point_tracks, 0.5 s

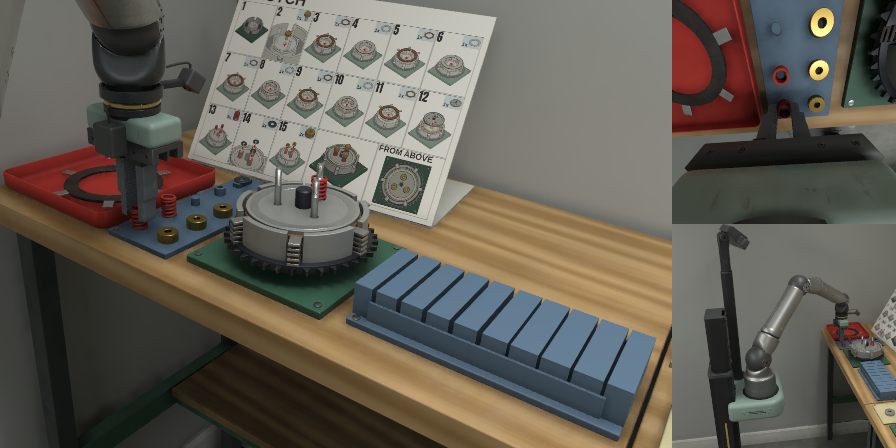R -241 -21 806, -7 90 43, 83 29 -47, 19. Camera 372, 7 -90 -43
0: (132.0, 110.4, 0.754)
1: (127.0, 201.5, 0.815)
2: (148.8, 210.4, 0.797)

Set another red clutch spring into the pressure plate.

0: (141.8, 40.3, 0.716)
1: (140.5, 143.5, 0.771)
2: (154.2, 147.0, 0.764)
